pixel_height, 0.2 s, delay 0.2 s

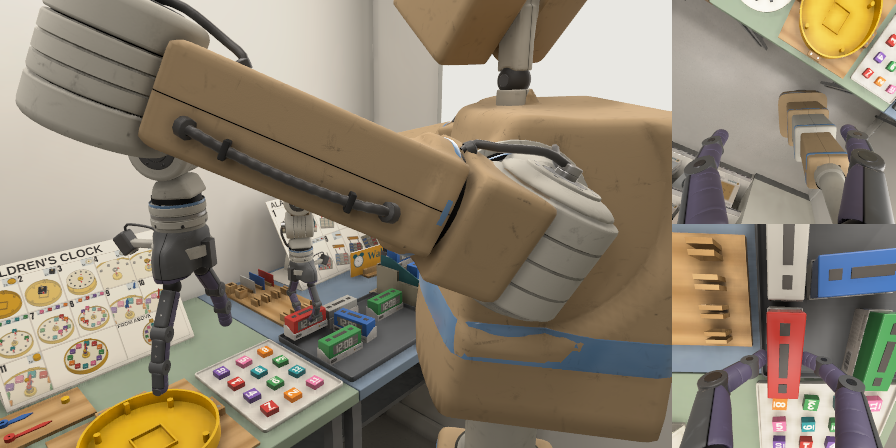R -98 569 1129, 0 100 0, 68 0 -73, 34, tips 0 -25 146, 0 25 146. L -175 297 517, 0 100 0, 25 0 97, 126, tips 0 75 146, 0 -74 147. Base. Camera 636, -1 29 96, 100 3 0

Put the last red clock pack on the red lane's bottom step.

R303284143500499500485t500512497i500482495 L195344339500500500500 B500500500
